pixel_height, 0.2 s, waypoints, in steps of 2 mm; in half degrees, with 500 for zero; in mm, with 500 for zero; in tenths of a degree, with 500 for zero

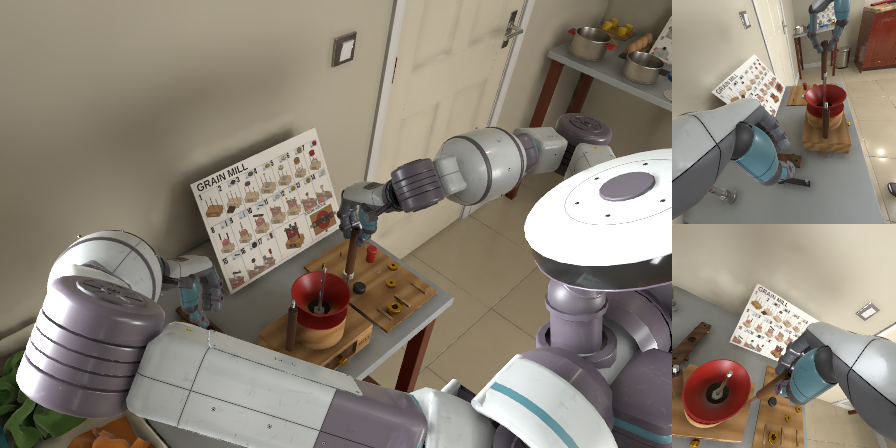R 141 914 1038, 0 100 6, -55 -5 83, 8, tips 22 44 153, 34 72 154, 9 71 155. L -152 987 856, 29 96 -8, -27 0 -96, 24, tips 21 -35 153, 30 -80 155, 6 -80 154. Base. Camera 1992, 7 65 76, 99 -11 0

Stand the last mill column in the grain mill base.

R353245520500500500492t502513496i498491497m500496498 L207310502500500500501t500500500i499499500m500499500 B500500500
